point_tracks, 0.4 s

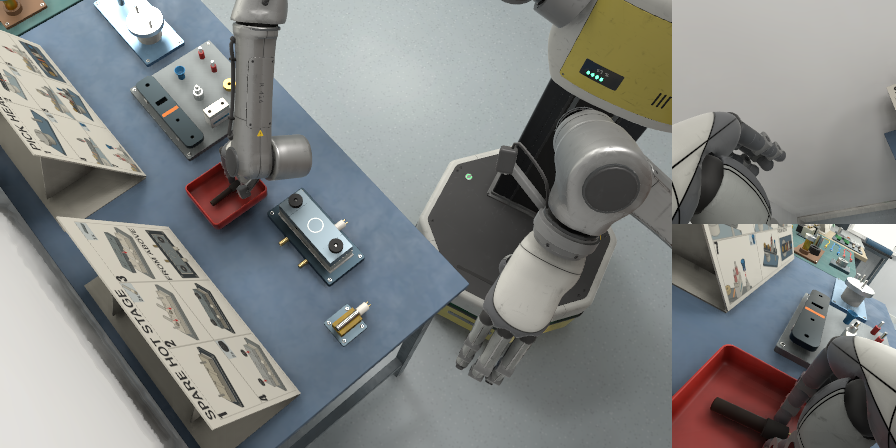R -200 -83 1406, -16 50 85, -64 -71 29, 5, tips 16 35 134, 17 64 136, 7 48 68, -11 46 60. L 182 111 817, -2 40 92, 48 -80 36, 104, tips 9 10 133, 25 -112 135, 7 -113 135, -11 -113 131. Camera 1280, 3 -40 -92
0: (238.2, 146.6, 1.303)
1: (239.2, 186.1, 1.402)
2: (231.8, 177.5, 1.409)
3: (0.016, 0.035, 0.134)
4: (0.017, 0.064, 0.136)
5: (0.007, 0.048, 0.068)
6: (-0.011, 0.046, 0.060)
10: (518.1, 285.0, 0.707)
11: (511.5, 274.0, 0.839)
12: (469.2, 363.8, 0.795)
13: (0.009, 0.010, 0.133)
14: (0.025, -0.112, 0.135)
15: (0.007, -0.113, 0.135)
16: (-0.011, -0.113, 0.131)

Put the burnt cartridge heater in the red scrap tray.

0: (237.4, 145.2, 1.298)
1: (239.2, 186.0, 1.395)
2: (230.2, 175.4, 1.404)
3: (0.015, 0.031, 0.134)
4: (0.016, 0.070, 0.135)
6: (-0.011, 0.046, 0.061)
10: (517.7, 285.1, 0.707)
11: (511.0, 274.1, 0.839)
12: (468.7, 363.8, 0.795)
